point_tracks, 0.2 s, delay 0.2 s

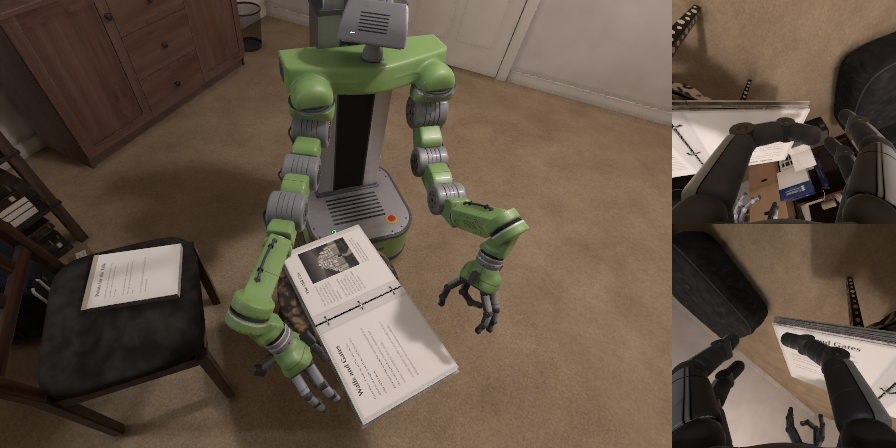R -30 348 794, 53 72 45, -25 -37 89, 46, tips 18 -58 147, 18 5 145, -18 58 147, -18 -58 147. L 331 228 926, -24 88 42, 60 47 -65, 32, tips 18 69 147, 18 21 107, -18 -54 150, -18 58 147. Camera 1406, 4 -63 -78
0: (289.7, 349.1, 0.740)
1: (324.6, 391.2, 0.764)
2: (318.3, 368.3, 0.824)
3: (0.018, -0.058, 0.147)
4: (0.018, 0.005, 0.145)
5: (-0.018, 0.058, 0.147)
6: (-0.018, -0.058, 0.147)
10: (481.3, 273.1, 0.876)
11: (470.9, 317.4, 0.909)
12: (454.3, 304.8, 0.943)
13: (0.018, 0.069, 0.147)
14: (0.018, 0.021, 0.107)
15: (-0.018, -0.054, 0.150)
16: (-0.018, 0.058, 0.147)

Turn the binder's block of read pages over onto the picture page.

0: (290.0, 353.1, 0.757)
1: (324.2, 394.1, 0.781)
2: (318.1, 371.5, 0.841)
3: (0.019, -0.058, 0.146)
4: (0.018, 0.004, 0.144)
5: (-0.018, 0.057, 0.147)
10: (478.2, 277.7, 0.894)
11: (468.2, 321.0, 0.927)
12: (451.8, 308.4, 0.961)
16: (-0.018, 0.057, 0.147)
